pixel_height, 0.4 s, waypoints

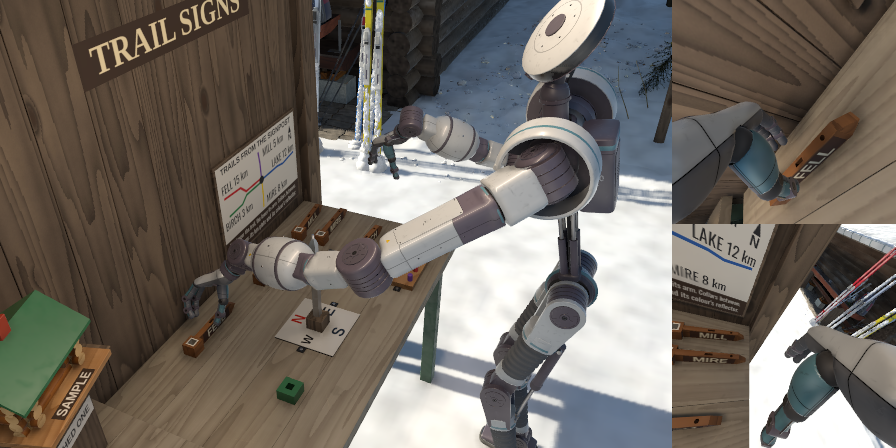R 146 1113 2038, -1 100 0, -57 -1 82, 119, tips 21 -14 152, 30 130 154, 6 130 154. L -437 1281 1430, -20 88 -43, 91 1 -42, 62, tips 22 -16 153, 30 -99 155, 6 -99 155. Base. Camera 1347, -2 56 83, 100 3 0

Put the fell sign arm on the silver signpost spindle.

R383166234t500500500i500500500m500500500 L200318077500500500500t500500500i500500500m500500500 B500500500
